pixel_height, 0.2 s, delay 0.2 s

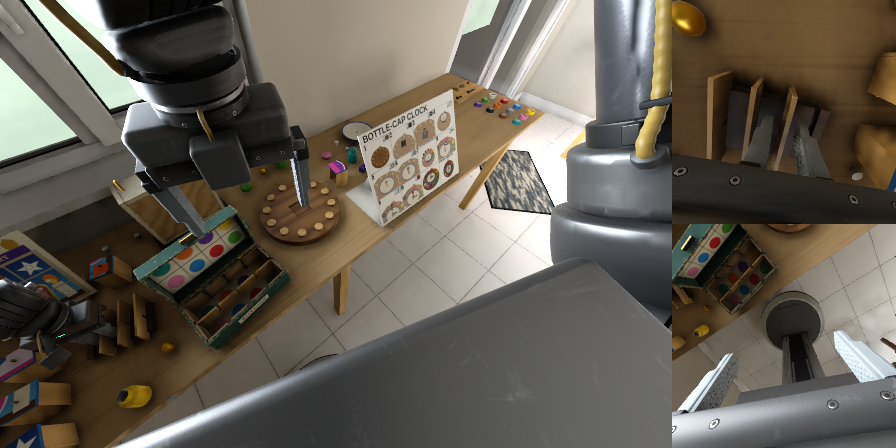R -96 215 176, 0 100 0, 94 0 34, 110. L -541 612 118, 0 100 0, -88 0 -47, 25. Base. Head -20 54. Camera 660, 0 81 58, 100 0 0

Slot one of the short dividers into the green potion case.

R251208445 L103335046500500500475 B500500500 E501500
